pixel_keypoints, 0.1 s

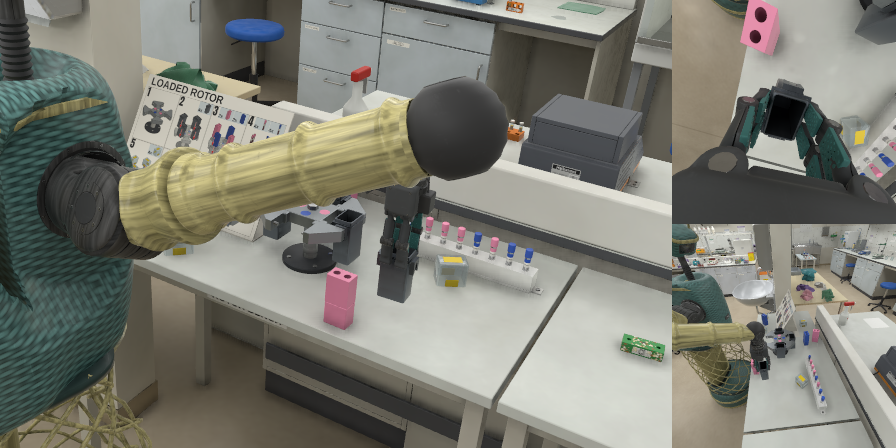R 118 49 1482, -7 88 47, 44 -39 81, 45. Base. Camera 881, 7 -88 -46

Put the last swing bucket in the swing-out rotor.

R553415502540512504552494499 B500500500
